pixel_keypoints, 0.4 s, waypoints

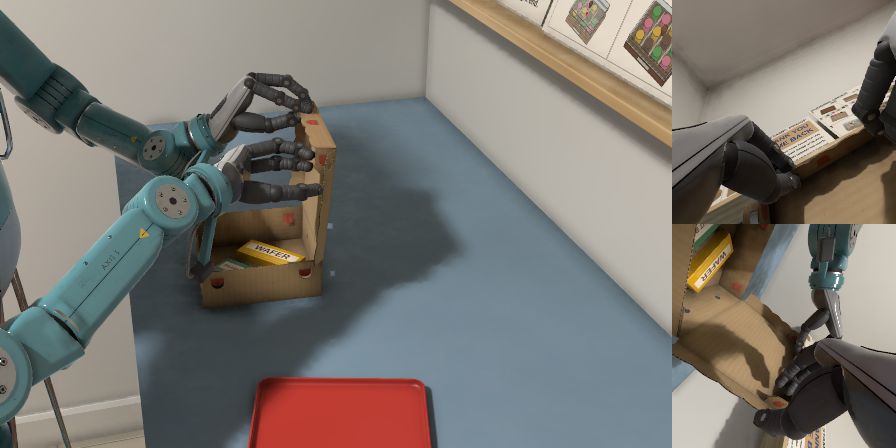R -37 -66 1096, 96 -3 28, -24 -58 78, 36, tips 23 20 125, 21 71 125, 4 72 125. L -45 -162 1205, 99 11 -1, -10 90 43, 0, tips 15 -39 124, 21 -48 125, 5 -50 124. Base. Camera 1475, 0 -87 -48

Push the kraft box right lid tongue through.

R392417514487436510481404507t500500500i500500500m500500500 L383314500467338500468318500t504473487i497522489m500509495 B500500500
